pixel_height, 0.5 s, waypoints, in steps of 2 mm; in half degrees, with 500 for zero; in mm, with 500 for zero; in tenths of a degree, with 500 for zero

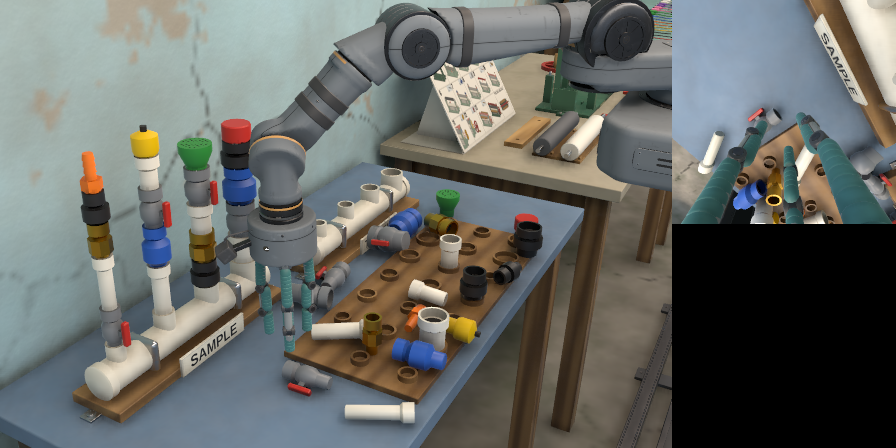R -73 664 1009, 3 100 1, -91 2 41, 53. Base. Camera 1504, 0 43 90, 100 0 0

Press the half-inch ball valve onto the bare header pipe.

R283340412499507503500 B500500500
